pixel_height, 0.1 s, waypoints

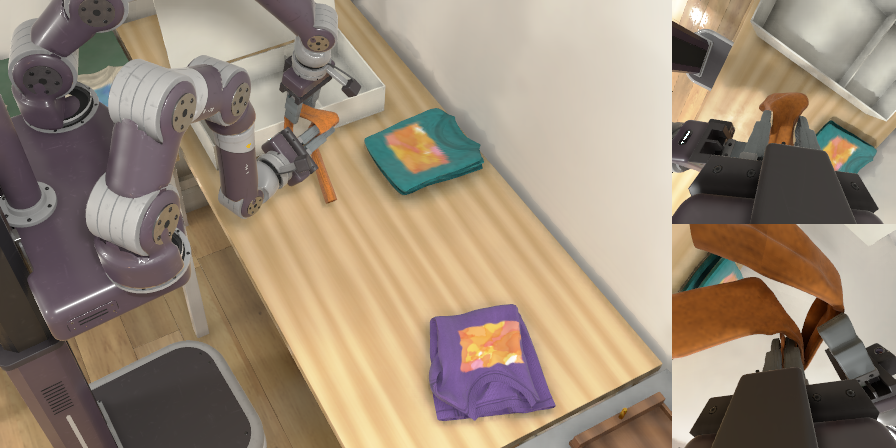R -25 1116 1135, 65 1 76, -59 -63 51, 7. L -71 1103 1177, -18 97 15, 65 0 76, 36. Base. Camera 1313, 0 78 63, 100 0 0

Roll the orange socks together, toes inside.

R323128197500501499493 L298107212500500500513 B500501500
